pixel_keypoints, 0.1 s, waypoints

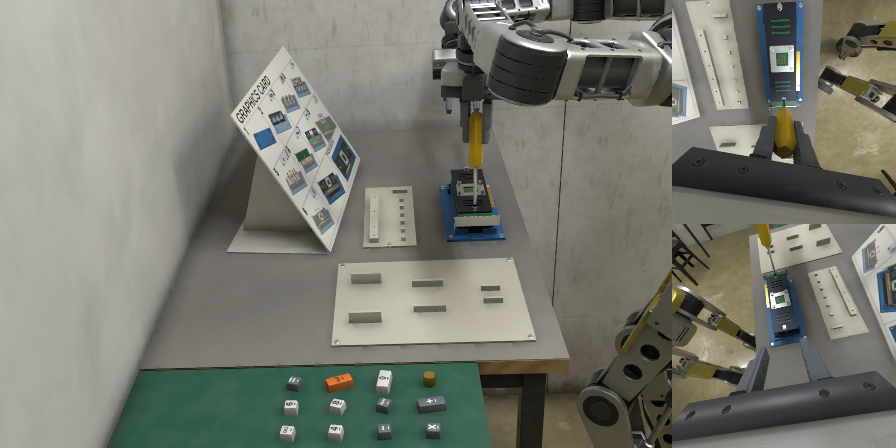R 255 -238 1654, 1 95 -30, -100 4 7, 44. L 240 -152 1405, 7 88 47, 95 9 -31, 22. Base. Camera 722, -7 -89 -46

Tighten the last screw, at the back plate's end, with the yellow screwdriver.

R621245501640323501609324501 L639265500644366502632365498 B500500500
